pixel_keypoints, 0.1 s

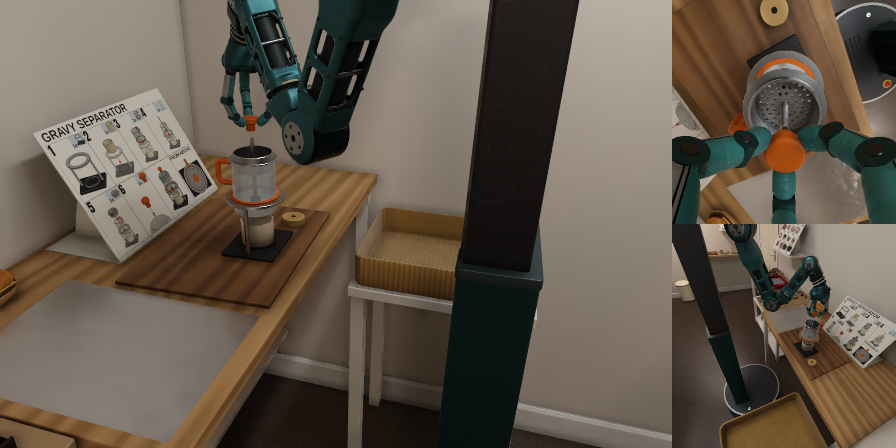R -168 -208 1098, -1 90 44, 30 42 -86, 25, tips 0 -20 152, 18 10 152, -19 11 152. Base. Camera 589, 1 -90 -44

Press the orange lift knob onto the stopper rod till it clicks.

R411250502413341496416347508t500518491i476487485m522489487 B500500500
